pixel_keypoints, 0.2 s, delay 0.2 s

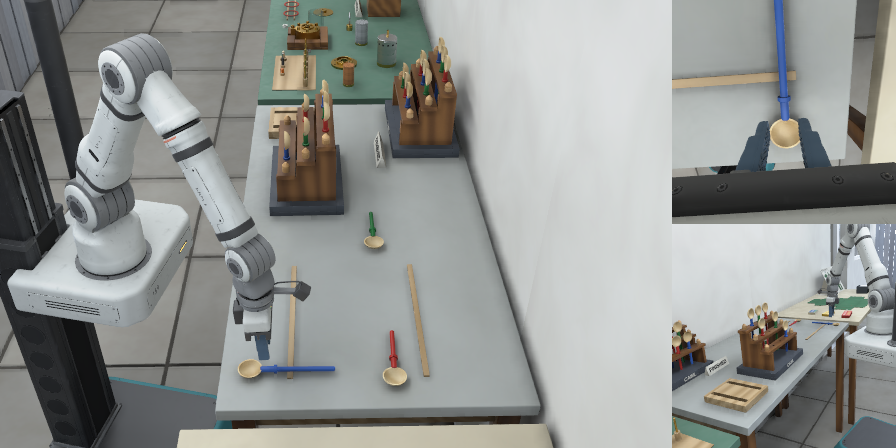R -139 237 1420, 5 80 60, 4 60 -80, 30. Base. Camera 1969, 0 -80 -60

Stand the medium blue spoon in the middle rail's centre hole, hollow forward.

R423633514430685513429713513 B500500500
